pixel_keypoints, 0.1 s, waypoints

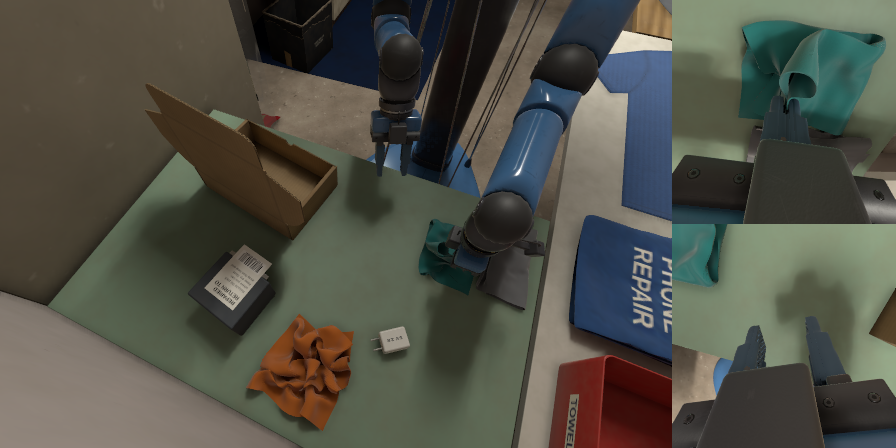R 122 -122 734, 3 79 62, -100 3 1, 42. L 254 72 687, 7 36 93, 40 -86 31, 3. Base. Camera 702, -2 -47 -88

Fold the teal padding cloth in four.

R558336500567415500541417500 L638529505621550503619561506 B501500500
